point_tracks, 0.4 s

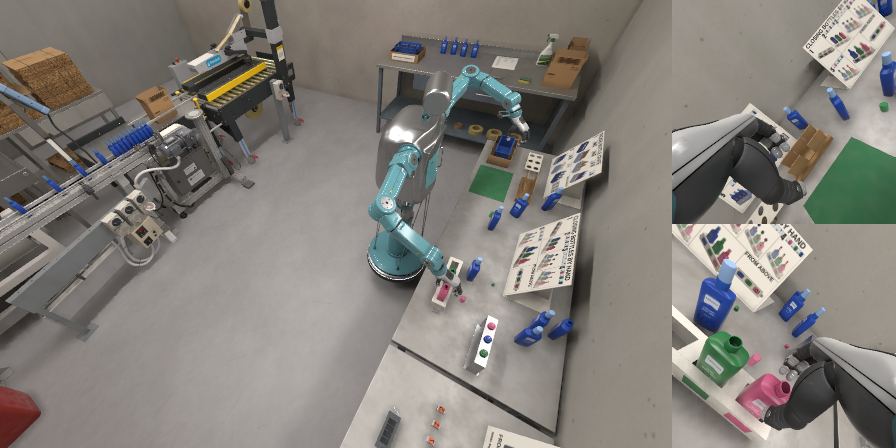R 492 285 1250, 6 63 77, 85 37 -37, 53, tips 15 13 124, 21 81 125, 4 81 125. L 1012 -471 1587, 7 64 77, -69 -52 50, 48, tips 15 -15 124, 21 -78 125, 4 -78 125. Base. Camera 1308, -7 -63 -77
0: (452.4, 273.5, 1.158)
1: (437.3, 283.1, 1.264)
2: (453.5, 290.5, 1.237)
3: (0.015, 0.013, 0.124)
4: (0.021, 0.081, 0.125)
5: (0.004, 0.081, 0.125)
10: (522.9, 120.5, 1.495)
11: (507.5, 137.7, 1.604)
12: (519.6, 142.2, 1.570)
13: (0.015, -0.015, 0.124)
14: (0.021, -0.078, 0.125)
15: (0.004, -0.078, 0.125)
base: (0.000, 0.000, 0.000)

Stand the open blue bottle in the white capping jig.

0: (464.4, 268.8, 1.083)
1: (444.2, 280.9, 1.186)
2: (468.3, 288.7, 1.156)
3: (0.015, 0.001, 0.124)
4: (0.021, 0.093, 0.125)
5: (0.004, 0.093, 0.125)
